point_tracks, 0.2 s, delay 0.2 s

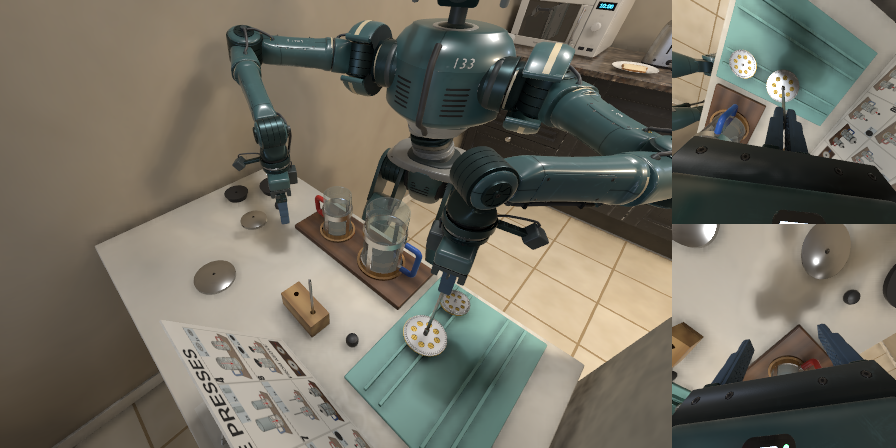R -139 -45 798, 1 73 68, -23 -66 71, 90. L 186 100 509, 4 74 67, -52 59 -63, 5. Base. Camera 1424, 0 -73 -68
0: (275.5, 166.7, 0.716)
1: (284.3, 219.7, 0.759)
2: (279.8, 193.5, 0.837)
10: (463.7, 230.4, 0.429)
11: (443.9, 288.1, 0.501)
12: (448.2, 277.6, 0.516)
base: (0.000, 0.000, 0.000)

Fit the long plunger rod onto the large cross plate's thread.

0: (275.5, 166.8, 0.715)
1: (284.4, 219.8, 0.758)
2: (279.8, 193.6, 0.836)
10: (464.4, 232.7, 0.431)
11: (438.6, 285.4, 0.510)
12: (450.7, 284.9, 0.510)
